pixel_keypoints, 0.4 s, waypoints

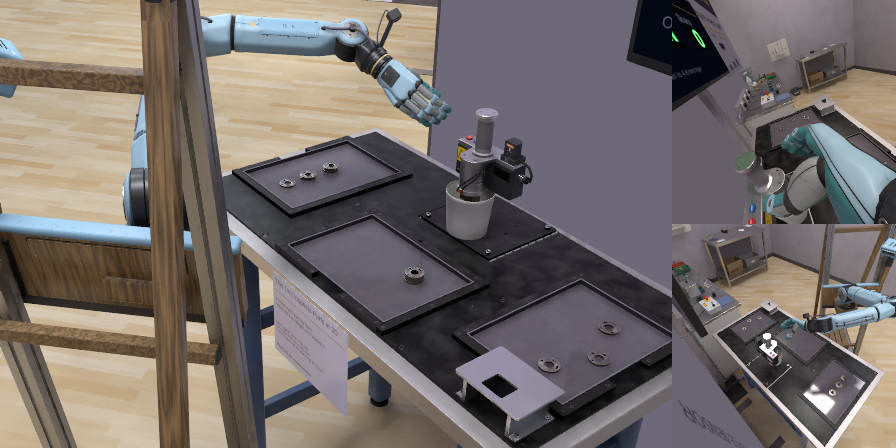R 222 -262 1826, 82 44 37, 12 51 -85, 72, tips 15 4 125, 21 90 126, 4 91 125, -12 91 121, -28 92 108. Camera 1014, 1 -86 -51

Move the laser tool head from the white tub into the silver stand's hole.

R569280501607309502618336500t500500500i500500500m500500500r500500500l500501500
